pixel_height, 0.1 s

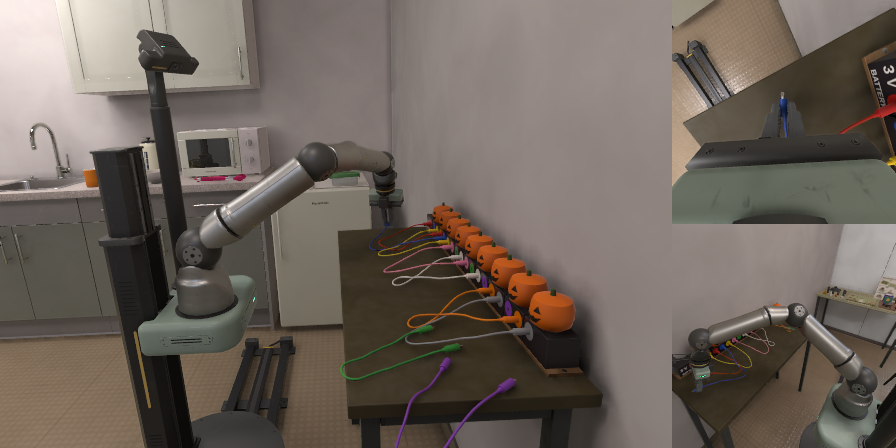R 169 378 1397, 10 97 24, 93 0 -37, 10. Base. Camera 418, -1 26 97, 100 5 0

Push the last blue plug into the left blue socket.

R389214070500514500491 B500500500
